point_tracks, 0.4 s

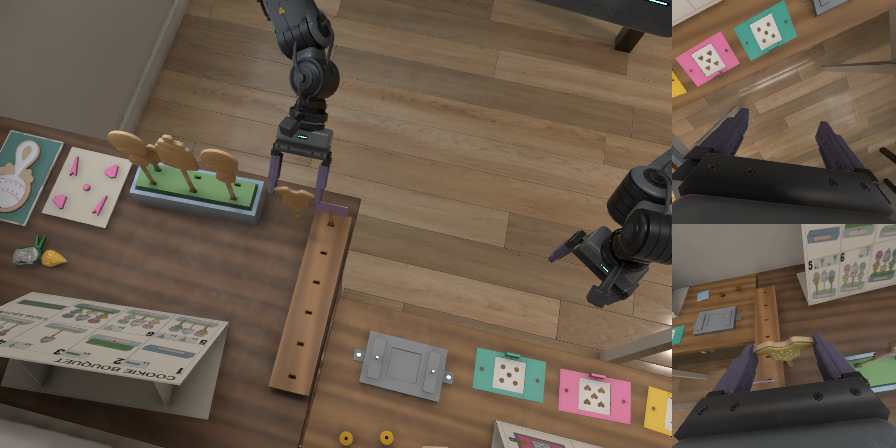R -75 -61 1080, -18 93 33, -97 -21 7, 77. L 424 91 1009, -11 35 93, -67 -72 19, 94. Base. Camera 1194, 1 -36 -93
0: (305.4, 126.8, 1.040)
1: (320.1, 195.6, 1.076)
2: (269.7, 184.7, 1.083)
10: (617.6, 254.5, 0.897)
11: (554.2, 251.5, 1.020)
12: (603.3, 299.7, 0.998)
base: (0.000, 0.000, 0.000)

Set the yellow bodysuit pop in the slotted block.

0: (276.8, 90.2, 1.056)
1: (291.0, 158.6, 1.093)
2: (245.1, 149.3, 1.098)
10: (617.5, 254.6, 0.897)
11: (554.2, 251.6, 1.020)
12: (603.3, 299.7, 0.998)
